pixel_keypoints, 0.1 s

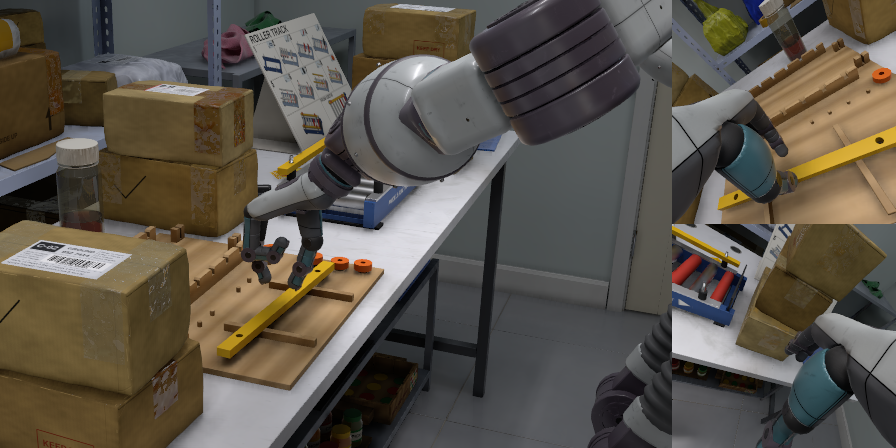R 434 -260 2068, -3 94 35, -80 -23 55, 119, tips 21 -14 152, 30 130 154, 6 130 155. L -81 71 1381, -6 93 35, 96 16 -24, 12, tips 21 -35 153, 23 -81 155, 9 -54 93. Base. Camera 617, 3 -94 -34

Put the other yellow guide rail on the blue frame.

R706234500t500500500i500500500m500500500 L447466503454587502431580503t500501500i500499500m500500500
